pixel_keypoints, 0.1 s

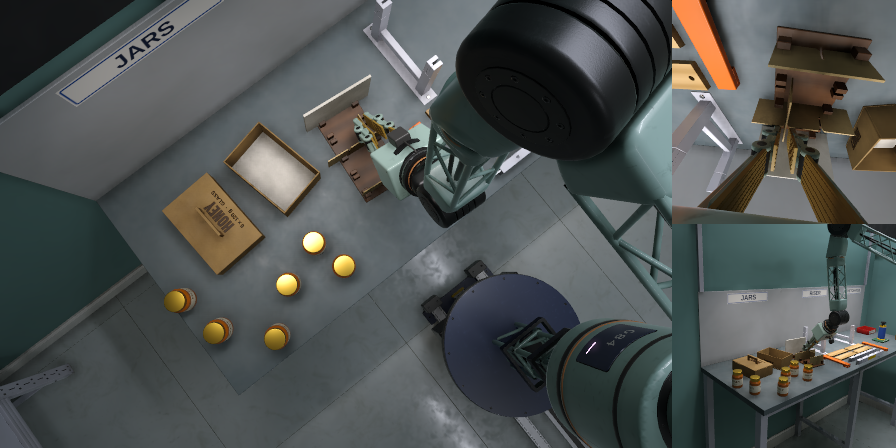R 67 -220 1060, -37 -51 78, -85 52 -6, 14. Camera 1104, 0 -10 -99

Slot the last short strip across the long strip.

R558374468538337471523353471
